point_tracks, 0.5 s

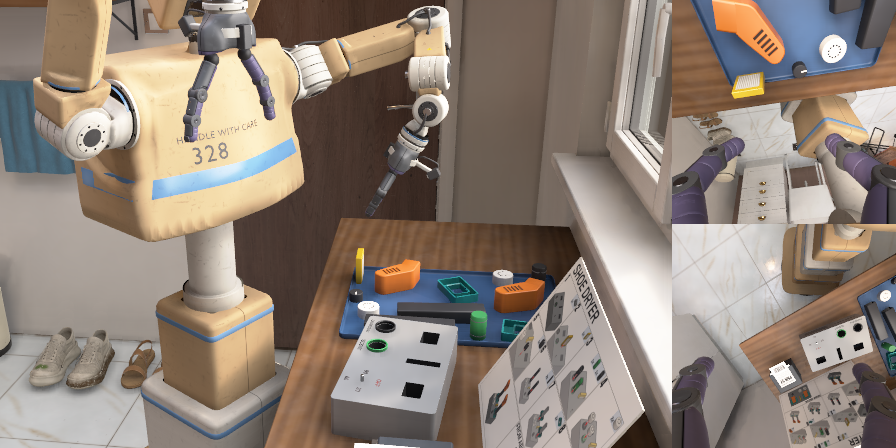R -145 -144 1058, 1 93 38, 64 -29 71, 126, tips 0 -74 146, 0 74 147. L 83 -44 1629, -46 80 37, -21 31 -93, 76, tips 0 47 146, 0 -45 147. Base. Camera 1626, -1 -93 -38
0: (225.8, 31.6, 1.013)
1: (190.6, 130.5, 1.006)
2: (268.1, 109.7, 1.110)
3: (0.000, -0.074, 0.146)
4: (0.000, 0.074, 0.147)
10: (401.5, 155.5, 1.584)
11: (369.8, 208.9, 1.584)
12: (377.2, 196.1, 1.673)
13: (0.000, 0.047, 0.146)
14: (0.000, -0.045, 0.147)
base: (0.000, 0.000, 0.000)

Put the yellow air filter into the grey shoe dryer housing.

0: (225.5, 31.5, 1.013)
1: (190.4, 130.4, 1.006)
2: (267.9, 109.5, 1.110)
10: (399.4, 191.7, 1.678)
11: (366.2, 239.9, 1.677)
12: (369.7, 223.9, 1.766)
14: (0.000, -0.046, 0.147)
